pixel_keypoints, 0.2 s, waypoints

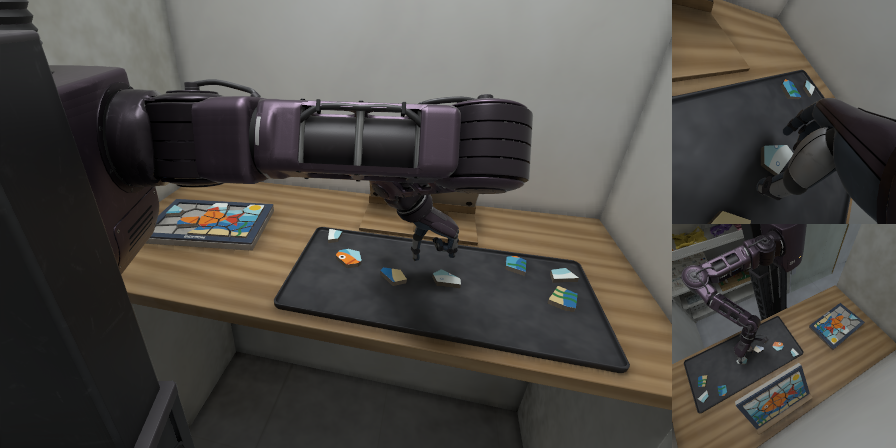R 195 59 757, 2 86 50, 100 -7 7, 40, tips 12 4 104, 13 75 105, 5 36 62, -9 34 55, -18 33 49. Base. Camera 1307, 0 -87 -50

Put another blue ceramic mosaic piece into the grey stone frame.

R618482486596562492623564480t500500500i499500500m500500499l500500500 B500500500
